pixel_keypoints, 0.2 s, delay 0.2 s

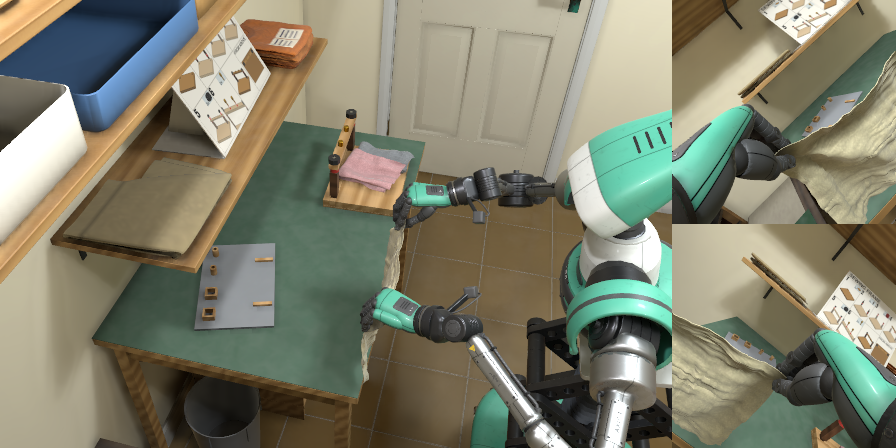R 152 0 1514, -51 62 59, -86 -40 -32, 0, tips 16 40 125, 23 50 125, 4 47 126, -12 47 122, -28 49 109. L 80 192 1309, -42 45 79, 70 71 -3, 0, tips 15 -40 125, 21 -50 126, 5 -49 127, -12 -47 122, -28 -49 110. Base. Camera 1286, 0 -74 -67

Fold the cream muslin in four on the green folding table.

R593448501566500501559495501t501522491i497488495m500494497r500501500l500500500 L567606501541643501534632501t503477491i498513495m500508496l500499500 B488550500
